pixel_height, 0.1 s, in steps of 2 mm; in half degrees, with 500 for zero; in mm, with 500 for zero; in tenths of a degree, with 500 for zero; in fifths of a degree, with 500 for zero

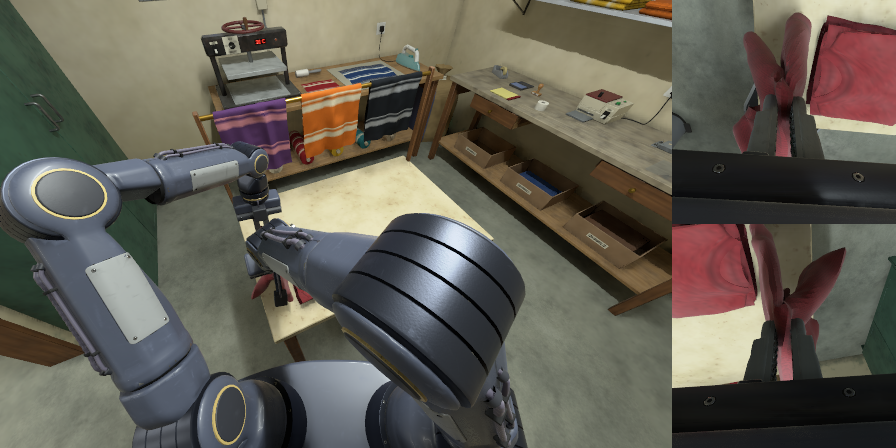R -156 557 322, -22 92 32, -92 -8 -38, 11. L -204 557 439, -4 99 -13, 92 9 38, 10. Base. Head 0 50. Camera 1600, 0 77 64, 100 0 0

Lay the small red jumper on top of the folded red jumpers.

R275270513498500505496 L264234513498500505497 B500500500 E500500
